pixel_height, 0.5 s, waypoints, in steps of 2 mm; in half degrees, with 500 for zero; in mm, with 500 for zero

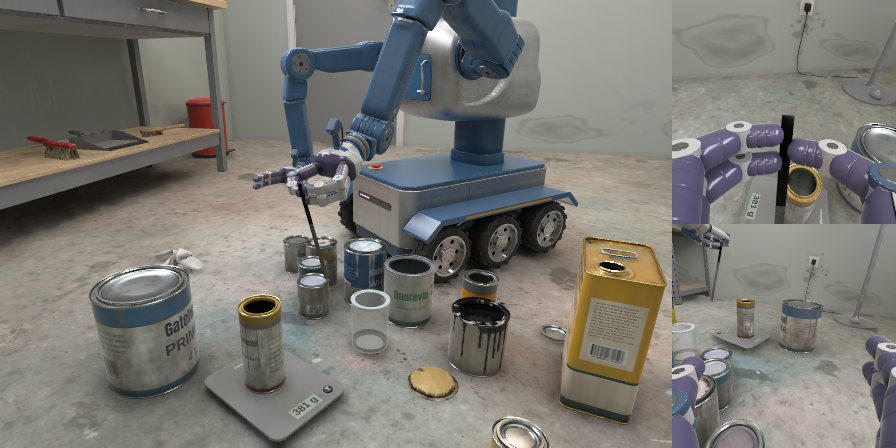R -161 326 1236, -24 8 -97, -96 -15 22, 126, tips 0 -75 146, 12 74 147, -12 74 147. L -58 201 707, -54 33 -77, -82 -2 57, 3, tips 0 12 129, 12 -9 130, -12 -9 131. Camera 566, 0 33 94, 100 1 0

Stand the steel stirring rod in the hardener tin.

R280187120500500500500 L254188193480523518497t500498499i500501499m500503498
